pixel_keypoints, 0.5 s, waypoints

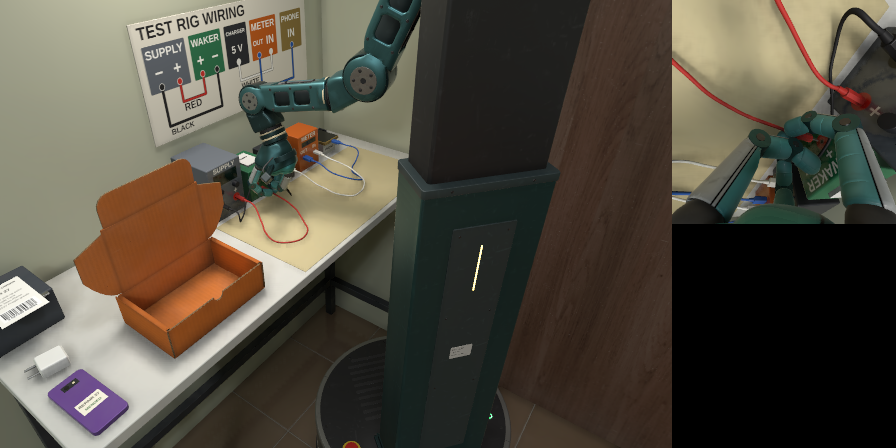R -154 -69 1182, -16 72 67, -76 -52 38, 16, tips 0 29 106, 8 5 135, -9 5 135. Base. Camera 641, -1 -82 -57

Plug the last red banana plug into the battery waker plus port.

R435392504436456505429450501t500500500i492495494m508495494 B500500500
